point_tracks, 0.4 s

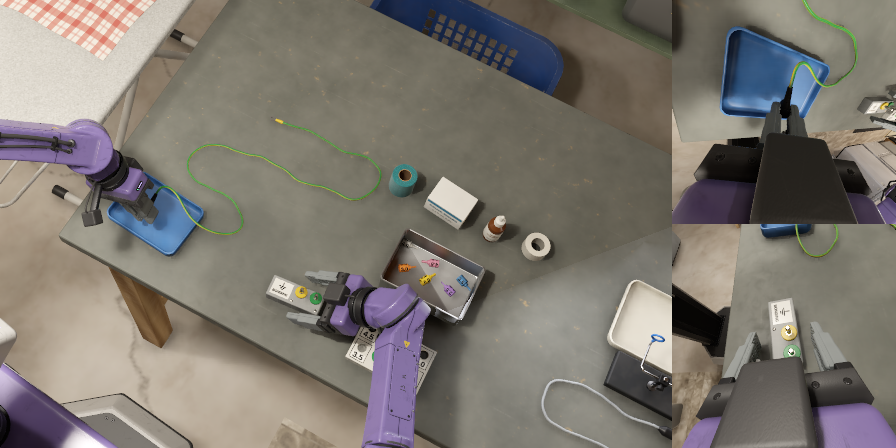R -55 131 1491, -77 -6 63, 38 -84 38, 72. L -340 -20 1497, 26 49 83, 89 21 -41, 13. Camera 2257, 9 -38 -92
0: (357.5, 304.9, 1.415)
1: (293.9, 319.9, 1.473)
2: (314.2, 274.3, 1.508)
10: (112.0, 175.5, 1.397)
11: (151.8, 213.8, 1.490)
12: (137.1, 210.0, 1.503)

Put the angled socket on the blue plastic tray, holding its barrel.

0: (386.3, 303.9, 1.353)
1: (318.6, 319.6, 1.411)
2: (339.2, 272.0, 1.447)
10: (114.0, 180.5, 1.415)
11: (150.4, 217.3, 1.511)
12: (141.6, 215.0, 1.519)
